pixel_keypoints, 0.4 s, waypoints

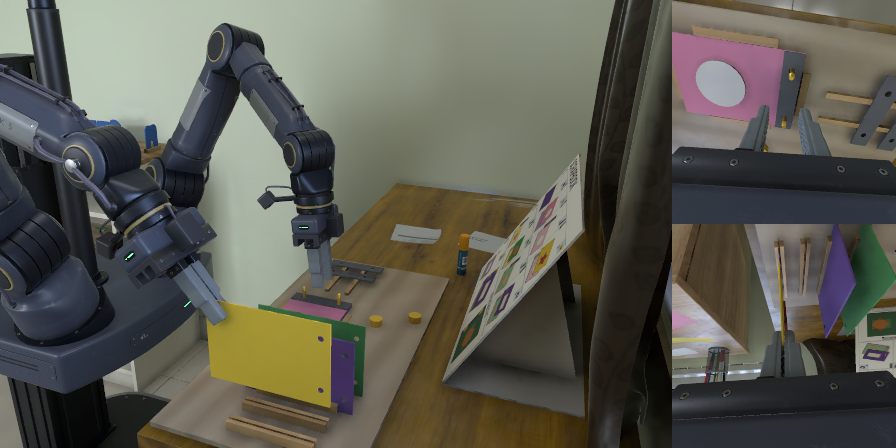R -139 102 671, 59 80 5, 37 -32 87, 1. L -25 94 1012, 9 97 24, 33 -26 91, 32. Base. Camera 510, 1 -94 -35

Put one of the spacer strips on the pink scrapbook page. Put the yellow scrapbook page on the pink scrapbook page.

R316422461379552480386543474 L469456511491551487483558484 B500500500
